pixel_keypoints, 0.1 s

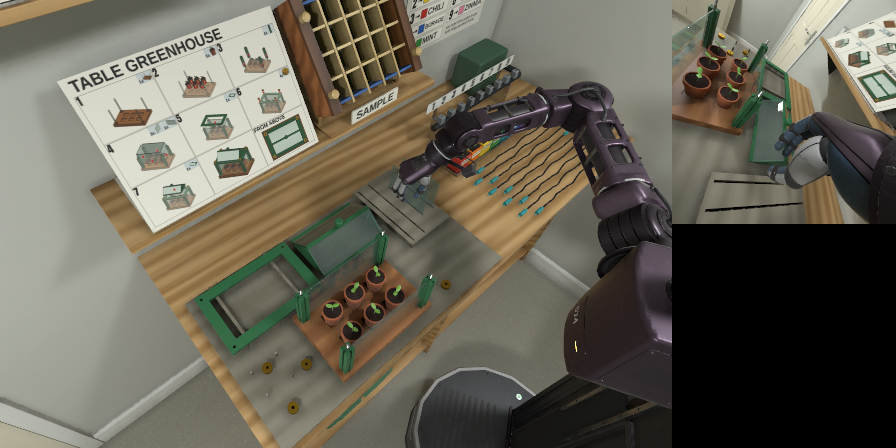R 180 -70 986, -1 59 81, -98 18 -13, 20, tips 13 23 105, 20 56 105, 5 56 105, -8 34 55, -18 32 50. Base. Camera 926, 2 -60 -80

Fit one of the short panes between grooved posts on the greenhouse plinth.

R583386533582434533566442527t500499500i500500500m500500500r500500500l501500500 B500500500
